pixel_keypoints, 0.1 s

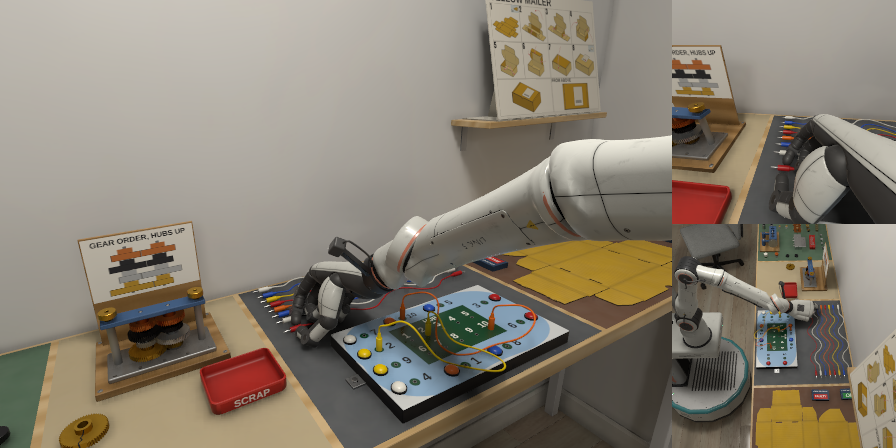R -72 199 741, -53 83 14, -31 -35 89, 6, tips 25 47 154, 25 88 157, 9 62 105, -14 57 94, -31 55 84. Base. Camera 419, -3 -95 -31

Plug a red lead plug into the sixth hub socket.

R496583500464672491461658498t499497502i500500500m500500500r500500500l500500500 B500500500
